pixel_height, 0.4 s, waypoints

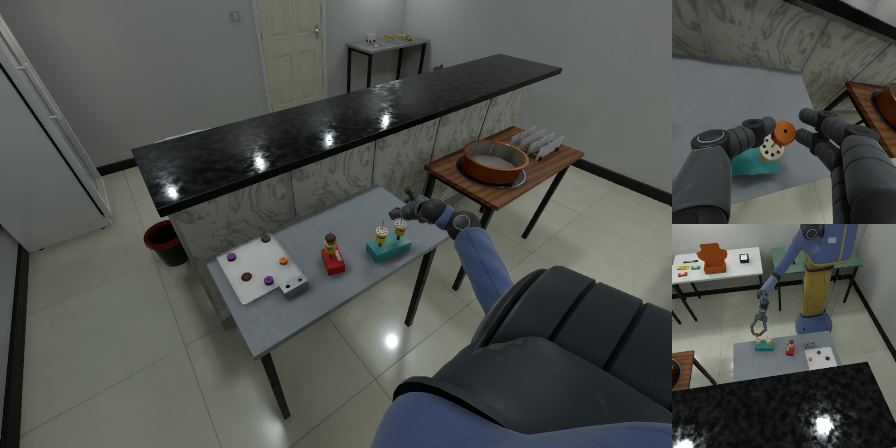R 253 732 897, -13 59 80, 90 -27 35, 27, tips 0 -22 175, 15 29 178, -15 26 178. Base. Head -38 42. Camera 956, 0 67 74, 100 0 0

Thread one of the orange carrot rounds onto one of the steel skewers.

R402208218500500500485t500504499i500500500m500495498 B500500500
